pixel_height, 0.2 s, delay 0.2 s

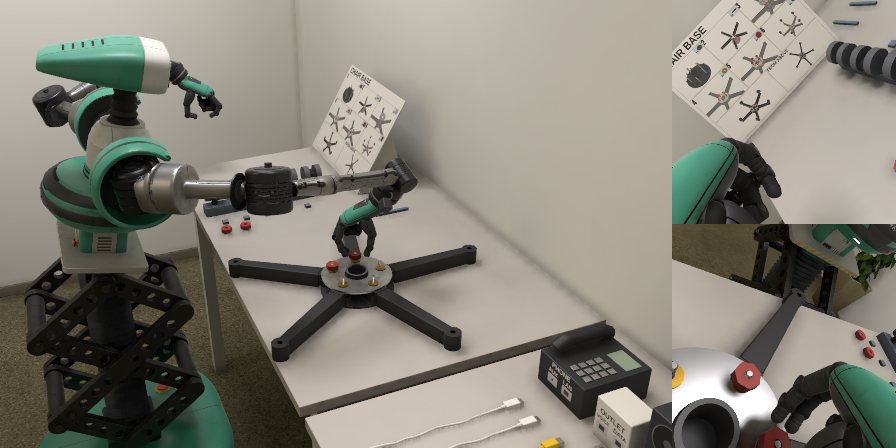R 21 885 1560, 0 100 1, -98 0 22, 35, tips 15 21 124, 24 72 125, 7 71 125, -10 40 66, -21 39 59. L -425 772 2196, 1 100 1, -99 1 -12, 21, tips 17 -22 107, 17 -72 108, 7 -44 75, -9 -40 66, -22 -39 60. Base. Camera 954, -1 46 89, 100 3 0

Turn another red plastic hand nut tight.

R355251065498443501501t500500500m500500500r500500499l500501499 L203118182500500500500t499499500i500501500m499500500r500501500l500500499 B500500500
